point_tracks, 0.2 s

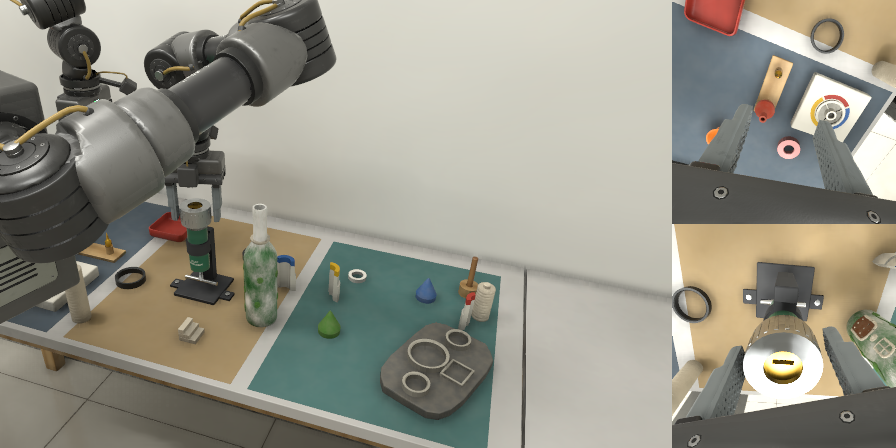R -262 -20 1044, -5 86 51, 100 4 4, 66. L -473 -140 1088, -5 86 51, -15 50 -85, 55. Base. Camera 710, 5 -86 -51
0: (190.1, 153.5, 0.983)
1: (172.1, 211.6, 1.042)
2: (218.4, 213.3, 1.046)
10: (82.1, 91.2, 1.027)
11: (82.9, 158.9, 1.056)
12: (102.8, 144.2, 1.120)
base: (0.000, 0.000, 0.000)

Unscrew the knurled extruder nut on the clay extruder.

0: (190.1, 153.5, 0.983)
1: (182.8, 212.0, 1.043)
2: (207.7, 212.8, 1.045)
10: (82.2, 91.1, 1.027)
11: (83.0, 158.8, 1.056)
12: (102.9, 144.0, 1.120)
